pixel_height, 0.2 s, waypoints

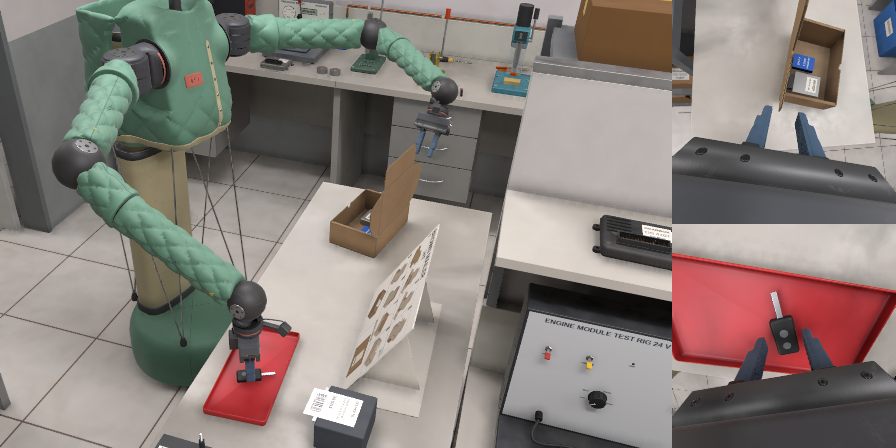R -158 1143 1107, 0 100 1, 15 1 -99, 48. L 327 947 1899, -29 82 -49, -87 0 50, 34. Base. Camera 1180, 2 55 84, 100 -4 0

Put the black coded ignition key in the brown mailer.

R249372019500500500500 L423151232 B500500500
